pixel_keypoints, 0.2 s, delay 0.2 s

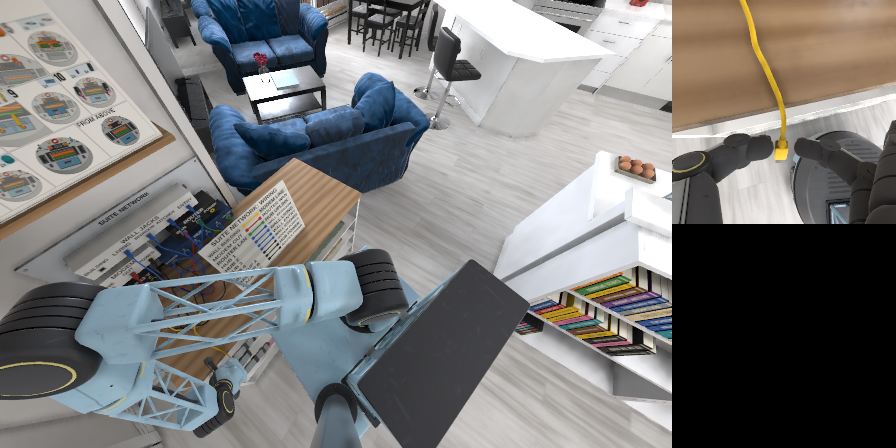R -396 533 876, -23 9 97, 79 -57 24, 22, tips 0 -24 158, 30 123 159, 0 21 160, -30 125 157. Base. Camera 1810, 0 -54 -84

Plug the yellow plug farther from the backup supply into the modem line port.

R391727501395705503402696500t500506500i500502498m500495500r500500500 B500500500
